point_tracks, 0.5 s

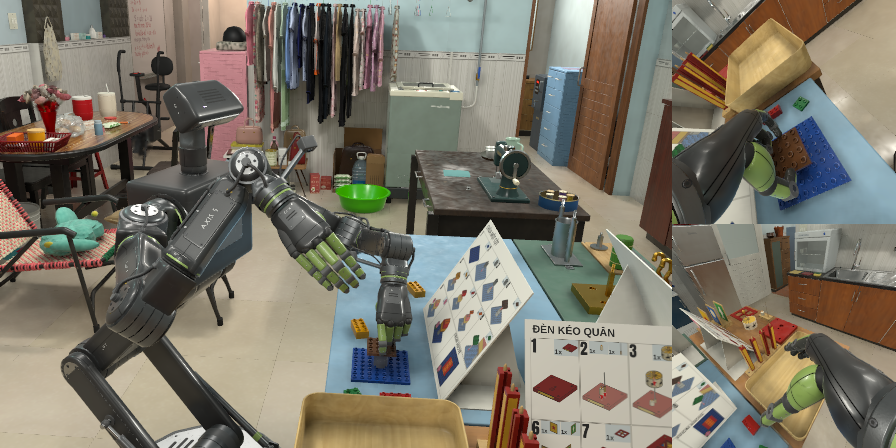R 15 63 986, 60 67 44, 30 32 -90, 96, tips 15 -12 123, 21 106 124, 4 106 125, -13 107 122, -28 104 102. L 100 270 1305, -8 93 35, 4 -35 94, 36, tips 15 -12 112, 16 -81 113, 6 -45 63, -10 -43 56, -22 -42 51. Base. Camera 739, 3 -94 -33
0: (299.3, 212.1, 0.933)
1: (333.6, 248.4, 1.038)
2: (355.7, 274.7, 0.934)
3: (0.015, -0.012, 0.123)
4: (0.021, 0.106, 0.124)
5: (0.004, 0.106, 0.125)
6: (-0.013, 0.107, 0.122)
7: (-0.028, 0.104, 0.102)
10: (386.5, 296.9, 1.262)
11: (380.0, 338.3, 1.331)
12: (380.8, 352.1, 1.279)
13: (0.015, -0.012, 0.112)
14: (0.016, -0.081, 0.113)
15: (0.006, -0.045, 0.063)
16: (-0.010, -0.043, 0.056)
17: (-0.022, -0.042, 0.051)
base: (0.000, 0.000, 0.000)

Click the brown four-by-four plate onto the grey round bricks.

0: (299.5, 212.3, 0.933)
1: (333.7, 248.7, 1.038)
2: (355.8, 274.9, 0.934)
10: (386.7, 300.7, 1.267)
11: (380.3, 343.5, 1.329)
12: (380.9, 353.7, 1.291)
13: (0.016, -0.031, 0.108)
14: (0.017, -0.063, 0.107)
16: (-0.011, -0.043, 0.056)
